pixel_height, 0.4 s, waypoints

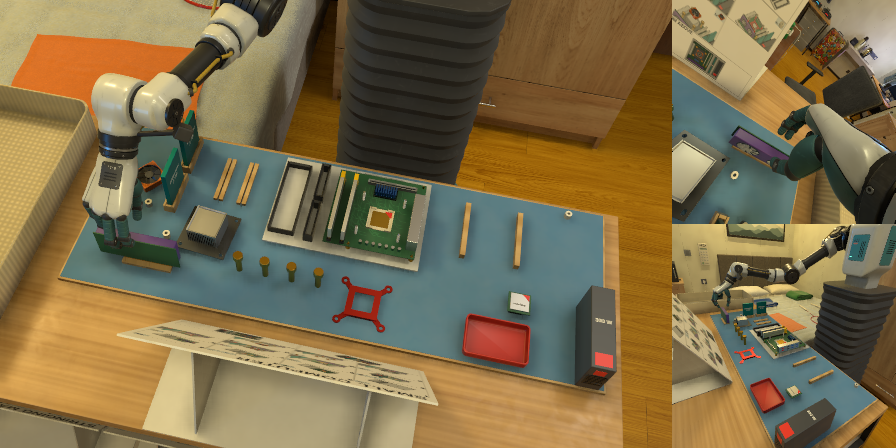R -297 1002 650, 0 100 -1, -20 -1 -98, 37, tips 15 21 124, 23 73 125, 7 73 125, -10 40 66, -22 39 60. Base. Camera 1113, 4 83 55, 100 -5 0

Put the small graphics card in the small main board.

R136237071499499501500t500500500i500500500m500500500r500500499l500500500 B500500500
